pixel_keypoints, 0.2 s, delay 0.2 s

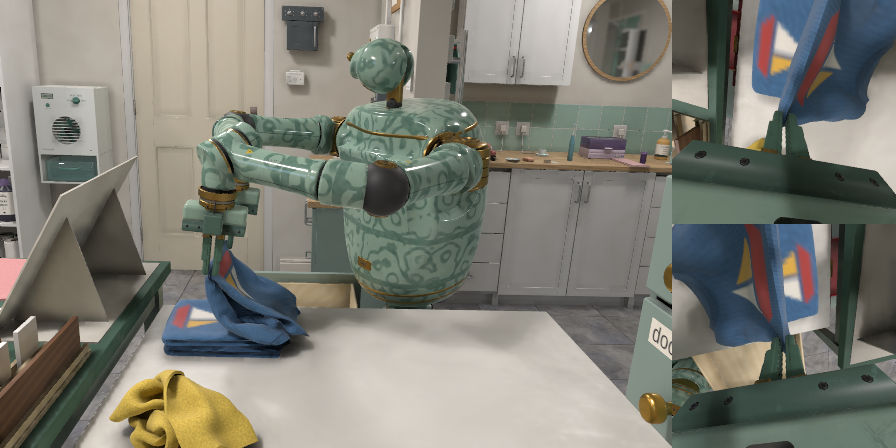R -233 38 1226, -18 95 26, -98 -15 -14, 6. L -233 82 1079, -14 95 26, 99 12 11, 7. Base. Camera 1346, 3 -96 -26

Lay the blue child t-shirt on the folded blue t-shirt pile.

R388454503386536502377534503 L371483503371576503360575503 B500500500
